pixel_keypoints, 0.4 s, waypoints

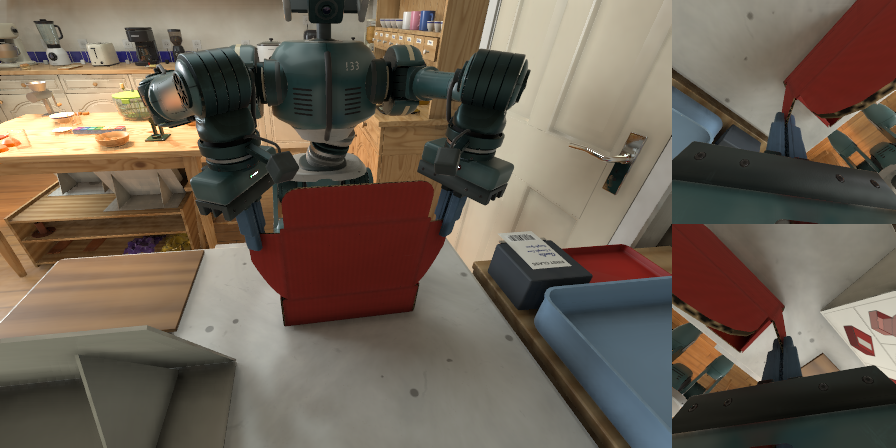R -114 22 452, 6 81 58, -40 55 -73, 2. L 166 3 489, -8 82 57, -63 -49 61, 2. Base. Camera 448, 1 -84 -54

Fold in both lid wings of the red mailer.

R408398528431510513421518525 L619387519593493508603499521 B500500500
